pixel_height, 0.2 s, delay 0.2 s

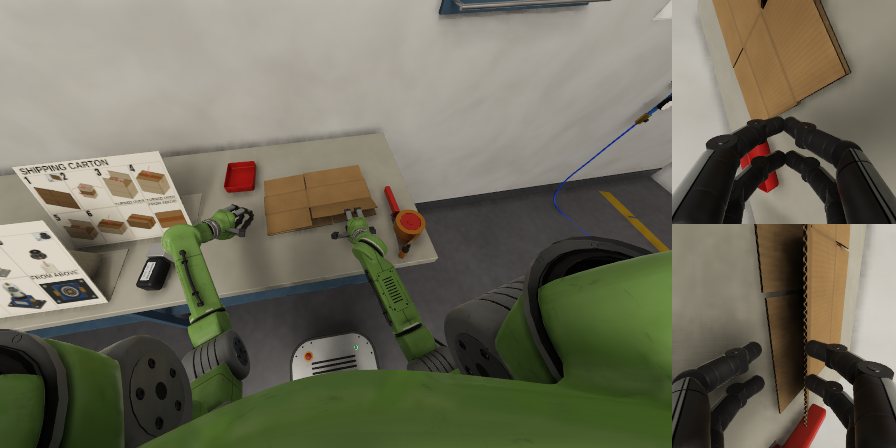R 59 706 449, -13 62 78, -10 -79 61, 39, tips 18 -28 147, 18 28 147, -18 28 146, -18 -28 147. L -320 662 438, 27 64 72, -22 77 -60, 0, tips 18 6 147, 18 -7 148, -18 -5 147, -18 8 147. Base. Head -9 58. Camera 754, 0 85 52, 100 0 0

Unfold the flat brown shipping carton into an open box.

R351215047500496500494t500505499i500494499m500494499r500505499 L249218074500498501500t500496498i500506497m500505498r500496499 B500500500
